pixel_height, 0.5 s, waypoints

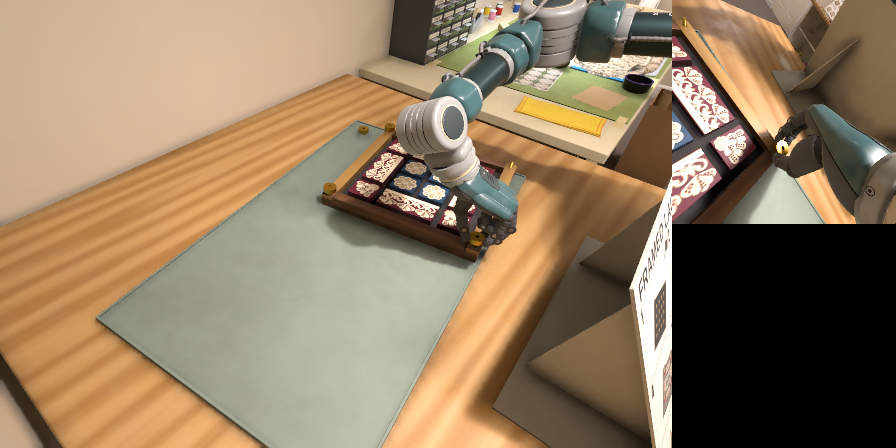R 247 464 507, 3 100 -3, 99 -3 -11, 16, tips 15 30 124, 24 59 125, 6 61 125, -10 43 56, -22 42 51. Base. Camera 522, 2 66 75, 100 -3 0

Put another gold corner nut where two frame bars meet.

R476236055501537498485t501516495i499494498m499490496r500500500l501499501 B500501500
